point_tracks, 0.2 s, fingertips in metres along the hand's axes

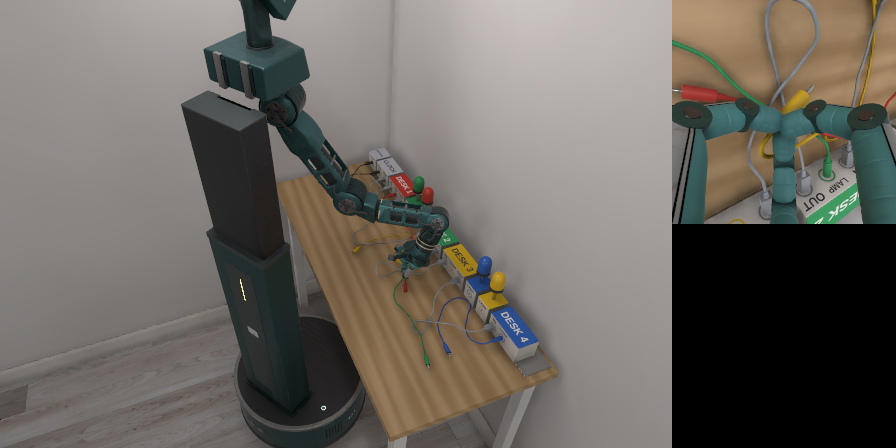R 224 128 1671, -24 34 91, 25 -88 40, 0, tips 0 -10 137, 4 3 134, -9 5 137. Base. Camera 1287, -4 -74 -67
0: (417.5, 251.6, 1.562)
1: (402.6, 265.1, 1.667)
2: (403.9, 259.4, 1.676)
3 thumb: (0.000, -0.010, 0.137)
4 index: (0.004, 0.003, 0.134)
5 middle: (-0.009, 0.005, 0.137)
base: (0.000, 0.000, 0.000)

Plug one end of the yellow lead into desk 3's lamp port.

0: (417.2, 251.4, 1.562)
1: (402.2, 265.7, 1.666)
2: (403.8, 258.3, 1.676)
3 thumb: (0.000, 0.007, 0.123)
4 index: (-0.013, -0.007, 0.117)
5 middle: (0.012, -0.007, 0.117)
base: (-0.001, 0.000, 0.002)
